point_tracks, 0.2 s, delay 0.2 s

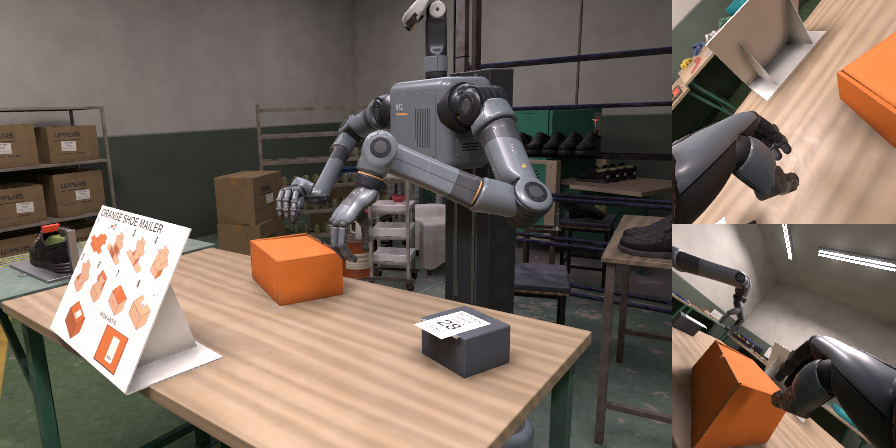R -133 -22 1602, -8 81 -58, -16 -59 -79, 14, tips 17 31 124, 25 62 125, 6 63 125, -14 62 121. L 42 55 1152, 24 91 33, 86 -36 37, 29, tips 17 -23 124, 25 -68 125, 6 -69 124, -15 -69 121. Base. Camera 1239, -4 -98 -21
0: (295.6, 185.1, 1.671)
1: (292.1, 219.1, 1.615)
2: (289.6, 212.3, 1.588)
3: (0.017, 0.031, 0.124)
4: (0.025, 0.062, 0.125)
5: (0.006, 0.063, 0.125)
6: (-0.014, 0.062, 0.121)
10: (341.2, 196.8, 1.112)
11: (364.0, 244.1, 1.161)
12: (345.0, 252.7, 1.143)
13: (0.017, -0.023, 0.124)
14: (0.025, -0.068, 0.125)
15: (0.006, -0.069, 0.124)
16: (-0.015, -0.069, 0.121)
base: (0.000, 0.000, 0.000)

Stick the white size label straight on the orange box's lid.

0: (295.6, 185.1, 1.671)
1: (292.1, 219.1, 1.615)
2: (289.6, 212.4, 1.588)
3: (0.017, 0.031, 0.123)
4: (0.025, 0.062, 0.124)
5: (0.006, 0.062, 0.125)
10: (366.8, 213.8, 0.992)
11: (396.5, 261.3, 1.044)
12: (377.2, 273.7, 1.027)
13: (0.017, -0.024, 0.123)
14: (0.025, -0.069, 0.125)
